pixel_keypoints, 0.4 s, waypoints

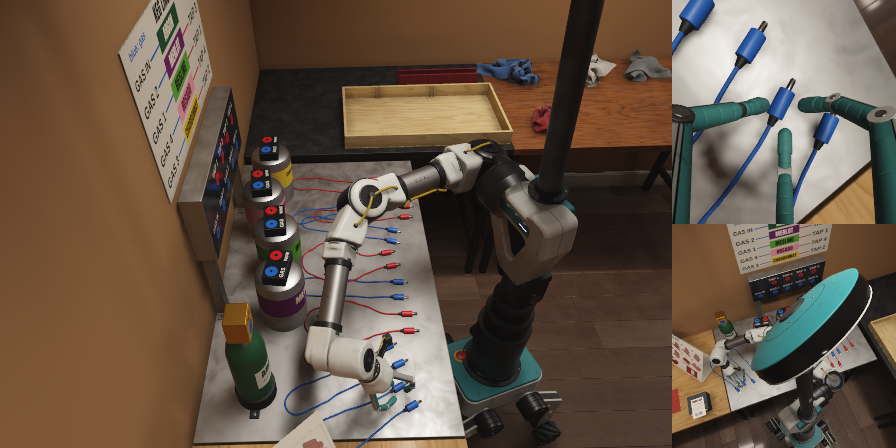R 150 412 1235, 40 48 78, 49 60 -63, 30, tips 0 -23 200, 19 11 199, -16 10 198. Base. Camera 1181, -2 -71 -70

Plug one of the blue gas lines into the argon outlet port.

R543730503552733505566762501t500501500i500500500m493502502 B500500500
